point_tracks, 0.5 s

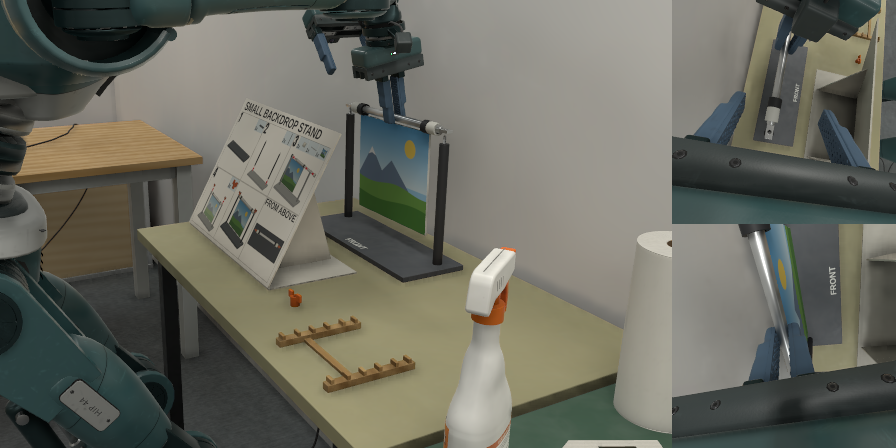R 98 -185 1318, 15 91 39, -86 31 -41, 12. L 30 -285 1399, 31 90 -29, -87 15 -46, 80. Base. Camera 465, 2 -95 -31
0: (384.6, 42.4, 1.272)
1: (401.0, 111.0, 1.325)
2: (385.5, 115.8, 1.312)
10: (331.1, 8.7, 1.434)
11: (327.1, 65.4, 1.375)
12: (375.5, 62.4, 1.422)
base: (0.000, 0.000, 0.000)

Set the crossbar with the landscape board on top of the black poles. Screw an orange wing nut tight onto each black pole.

0: (382.9, 45.4, 1.275)
1: (397.3, 114.7, 1.324)
2: (387.5, 117.8, 1.316)
10: (330.9, 8.6, 1.434)
11: (326.8, 65.3, 1.375)
12: (375.3, 62.3, 1.422)
